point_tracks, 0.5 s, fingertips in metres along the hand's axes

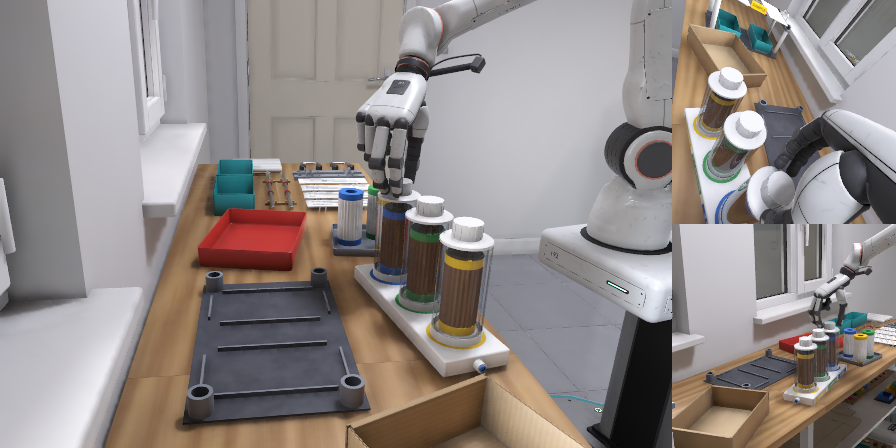R 118 -80 1020, 0 94 33, -51 28 -81, 56, tips 22 27 177, 33 105 178, 9 105 177, -14 57 93, -31 55 84. Base. Camera 484, 3 -94 -33
0: (402.2, 113.6, 0.980)
1: (407.7, 175.0, 1.051)
2: (390.3, 184.1, 0.989)
3 thumb: (0.022, 0.027, 0.177)
4 index: (0.033, 0.105, 0.178)
5 middle: (0.009, 0.105, 0.177)
6 ring: (-0.014, 0.057, 0.093)
7 little: (-0.031, 0.055, 0.084)
base: (0.000, 0.000, 0.000)

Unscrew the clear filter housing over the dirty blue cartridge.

0: (404.1, 113.8, 0.980)
1: (417.2, 177.7, 1.036)
2: (381.7, 181.4, 1.003)
3 thumb: (0.021, 0.027, 0.177)
4 index: (0.034, 0.104, 0.178)
7 little: (-0.030, 0.056, 0.084)
